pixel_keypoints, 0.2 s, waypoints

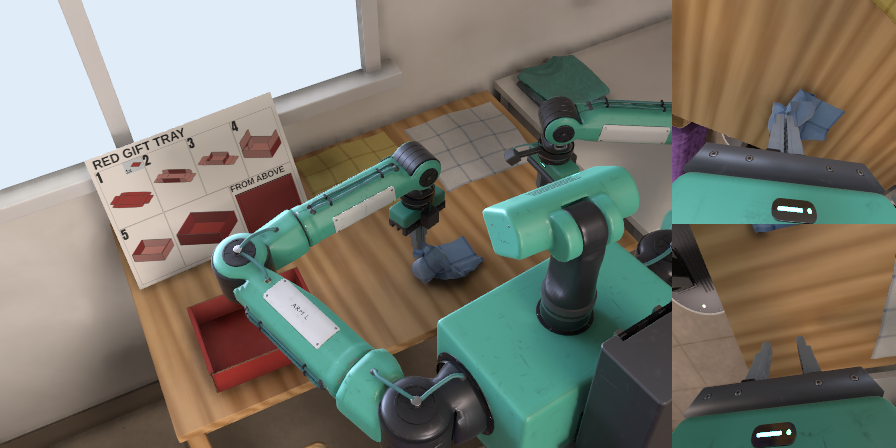R 444 -53 1619, 9 69 72, -39 -64 66, 37. L 168 35 1581, 9 68 72, 75 -52 40, 2. Base. Camera 2040, -9 -68 -72

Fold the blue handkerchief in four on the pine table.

R716397500 L574469499577527499573534500 B500500500
